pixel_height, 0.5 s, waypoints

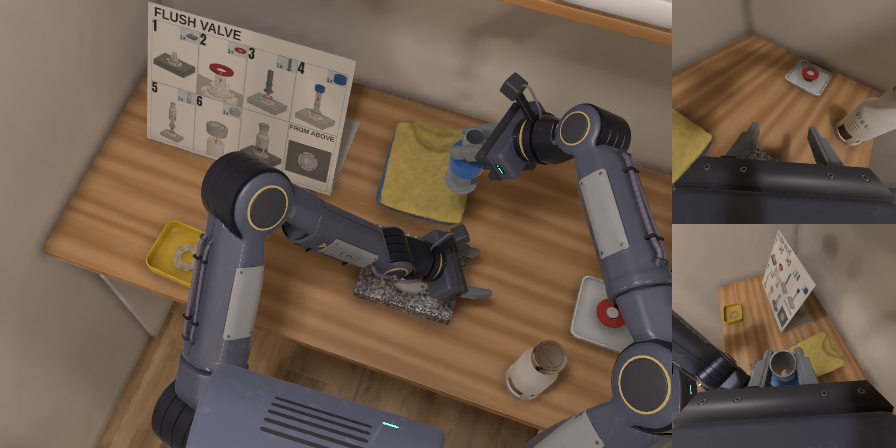R 188 915 563, -57 72 40, 58 0 82, 29. L 245 1184 459, 75 65 11, 16 -2 -99, 69. Camera 1310, -1 91 43, 100 1 0

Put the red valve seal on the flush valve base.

R464142395500500500471 L543287102501519497502
